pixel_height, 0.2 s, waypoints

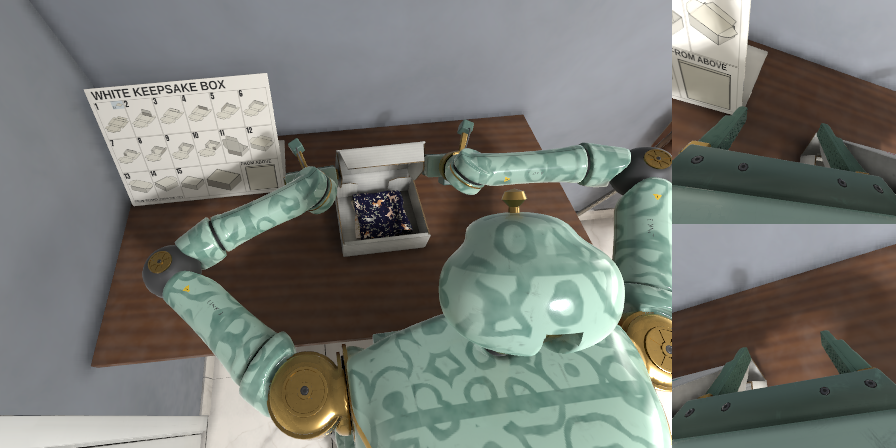R 238 672 573, -7 68 73, 100 3 7, 96. L -79 670 532, -11 67 73, 98 -3 17, 96. Base. Camera 764, -2 87 50, 100 2 0

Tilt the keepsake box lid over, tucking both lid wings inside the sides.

R432160093504499500502 L312174094503502501503 B500500500
